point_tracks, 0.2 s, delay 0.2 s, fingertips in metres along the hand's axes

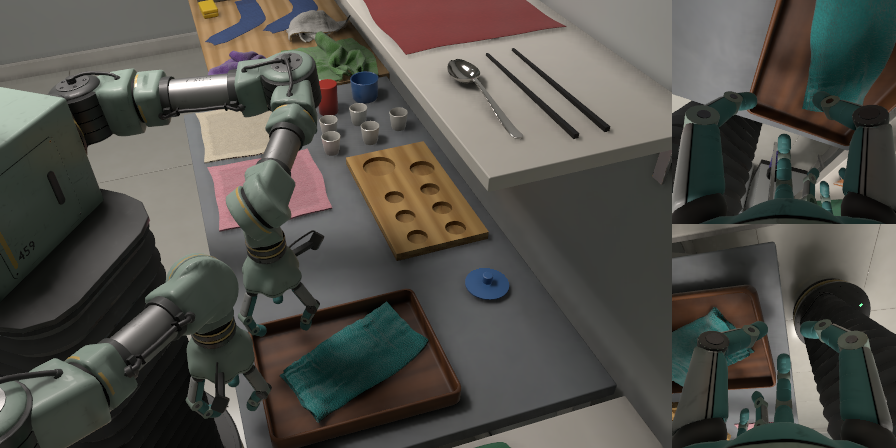R -153 257 950, 6 75 66, -93 -19 31, 44, tips 0 -30 147, 26 15 146, -26 15 147. L -93 153 1062, 7 75 65, 93 19 -32, 67, tips 0 45 147, 37 -21 146, -33 -18 146. Base. Camera 899, -6 -76 -65
0: (217.6, 345.0, 0.871)
1: (251.4, 401.7, 0.940)
2: (213.7, 389.7, 0.960)
3 thumb: (0.000, -0.030, 0.147)
4 index: (0.026, 0.015, 0.146)
5 middle: (-0.026, 0.015, 0.147)
10: (269.1, 263.9, 0.984)
11: (302.9, 321.4, 1.048)
12: (255.5, 309.1, 1.076)
13 thumb: (0.000, 0.045, 0.147)
14 index: (0.037, -0.021, 0.146)
15 middle: (-0.033, -0.018, 0.146)
base: (0.000, 0.000, 0.000)

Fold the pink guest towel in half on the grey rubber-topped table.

0: (218.7, 340.4, 0.875)
1: (252.2, 397.7, 0.943)
2: (214.5, 386.0, 0.963)
10: (270.1, 260.8, 0.988)
11: (303.7, 318.7, 1.052)
12: (256.4, 306.5, 1.080)
13 thumb: (0.000, 0.045, 0.146)
14 index: (0.037, -0.022, 0.146)
base: (-0.037, 0.077, 0.188)
